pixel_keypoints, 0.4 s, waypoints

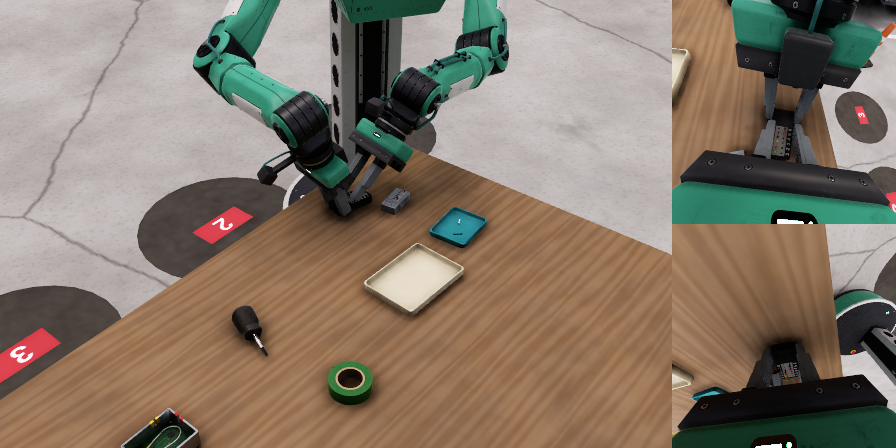R 1 -39 1378, 28 62 73, -60 -48 64, 34. L 28 -63 1388, -55 83 10, -61 -48 63, 26. Camera 1651, -2 -79 -61

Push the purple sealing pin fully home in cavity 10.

R480407506507482508493465503 L550365501506439501520456500
